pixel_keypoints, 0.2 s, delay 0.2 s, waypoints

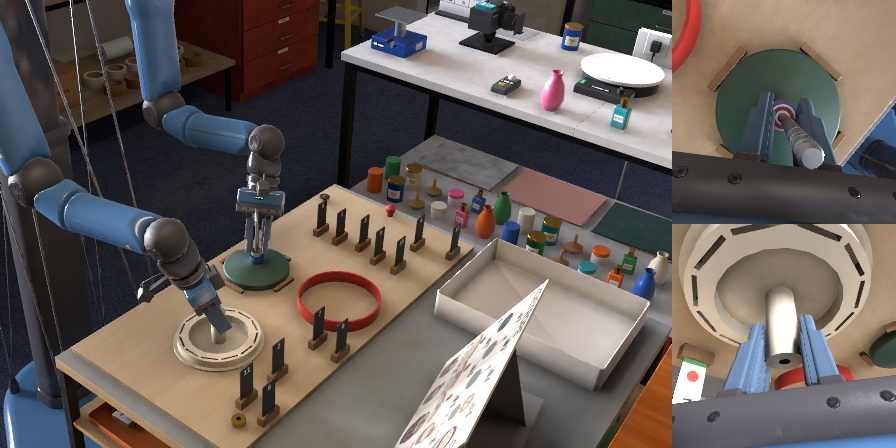R -221 182 1548, 32 70 64, -40 -52 76, 30. L -169 50 1734, -10 99 10, -99 -11 6, 21. Base. Camera 1066, 6 -84 -54

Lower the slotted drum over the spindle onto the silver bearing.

R356580500385646507382636493 L426451501407533501434537500 B500500500
